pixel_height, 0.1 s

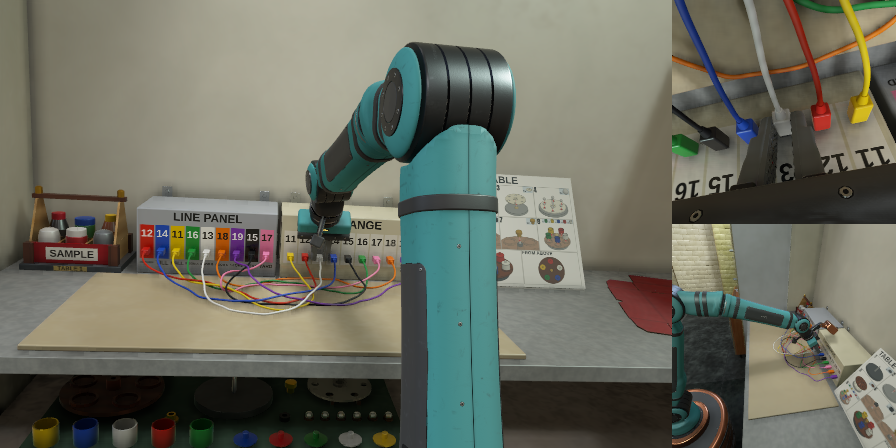R -16 315 1249, -6 82 57, -100 0 -10, 14. Camera 381, 1 19 98, 100 -6 0

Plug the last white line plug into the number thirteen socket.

R318253065501500500486
